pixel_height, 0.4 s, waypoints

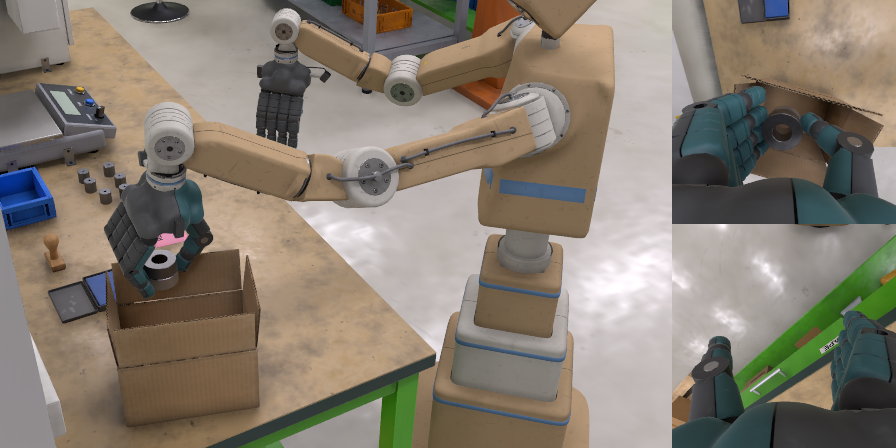R -107 1023 2019, 0 100 0, -25 0 -97, 156, tips 0 -96 181, 43 93 184, 14 93 184, -14 93 184, -43 93 184. L -275 848 1148, -16 98 12, 87 9 48, 47, tips 0 37 179, 43 -35 183, 14 -35 183, -14 -36 183, -43 -35 183. Camera 1089, 1 55 83, 100 -2 0

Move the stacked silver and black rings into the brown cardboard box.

R286122067 L171303173502492498486t500479495i500509498m500509498r500511498l500509498
